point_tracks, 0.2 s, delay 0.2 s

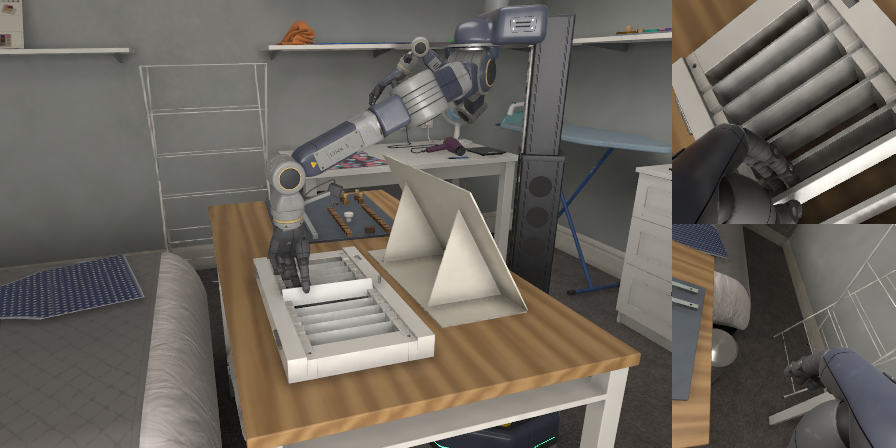R 193 -444 1855, 2 95 31, -96 -7 28, 96, tips 15 -12 123, 21 106 124, 4 106 125, -13 107 122, -28 104 102. L -64 129 1004, 23 95 -21, 25 -27 -93, 8, tips 15 -35 124, 24 -58 126, 7 -59 125, -10 -43 56, -22 -42 51. Base. Camera 490, -2 -95 -31
0: (386.9, 71.8, 1.818)
1: (401.7, 105.2, 1.839)
2: (371.3, 105.0, 1.872)
3: (0.015, -0.012, 0.123)
4: (0.021, 0.106, 0.124)
5: (0.004, 0.106, 0.125)
6: (-0.013, 0.107, 0.122)
7: (-0.028, 0.104, 0.102)
10: (291.1, 230.2, 1.029)
11: (305.1, 285.3, 0.991)
12: (302.4, 287.3, 1.018)
13: (0.015, -0.035, 0.124)
14: (0.024, -0.058, 0.126)
15: (0.007, -0.059, 0.125)
16: (-0.010, -0.043, 0.056)
17: (-0.022, -0.042, 0.051)
base: (0.000, 0.000, 0.000)

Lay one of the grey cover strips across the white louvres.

0: (386.9, 71.8, 1.817)
1: (401.7, 105.2, 1.839)
2: (371.3, 105.0, 1.871)
10: (286.7, 204.3, 1.031)
11: (303.2, 257.6, 0.990)
12: (297.2, 261.7, 1.031)
13: (0.015, -0.027, 0.124)
14: (0.024, -0.067, 0.126)
15: (0.007, -0.068, 0.125)
16: (-0.010, -0.040, 0.061)
17: (-0.022, -0.041, 0.055)
